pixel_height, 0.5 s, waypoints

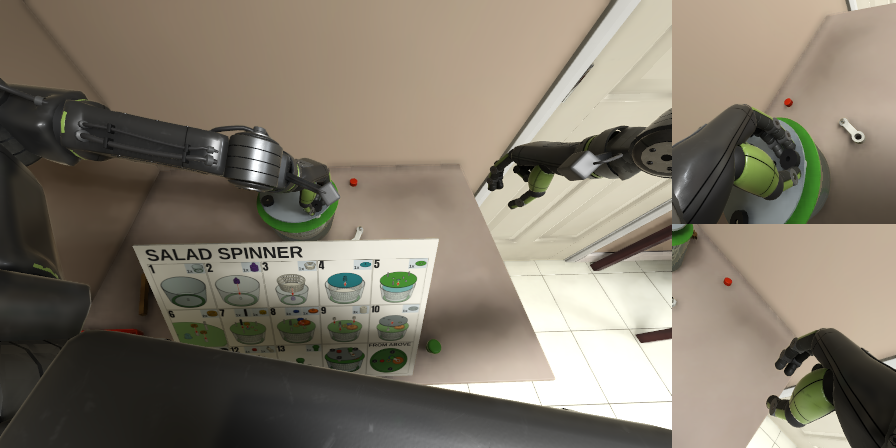R 328 364 315, 0 100 -1, -31 1 95, 33, tips 15 23 124, 24 71 125, 7 70 125, -10 40 66, -21 39 60. L -44 417 332, 0 100 1, -47 1 -88, 18, tips 17 -28 124, 24 -62 125, 6 -61 125, -10 -43 56, -22 -42 51. Base. Head 9 56. Camera 561, 0 83 56, 100 0 0

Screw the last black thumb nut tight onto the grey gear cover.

R504192198501500501501t500500500m500500500r500500500l500500500 L314203143500585502485t501481494i498509497m500510496r500500500l500500500 B500500500 E502500
